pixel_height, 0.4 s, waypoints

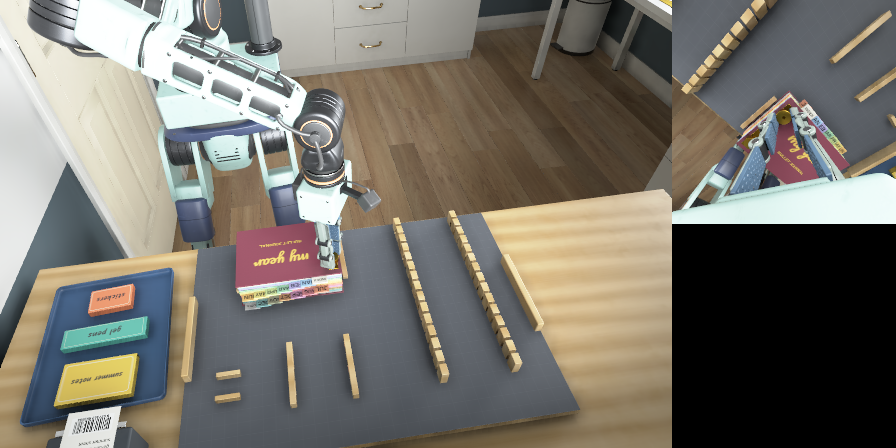R -40 640 546, 0 100 0, -31 0 -95, 24. Base. Camera 745, -3 72 69, 100 5 0

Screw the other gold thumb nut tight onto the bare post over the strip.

R330251105500562500492 B500500500
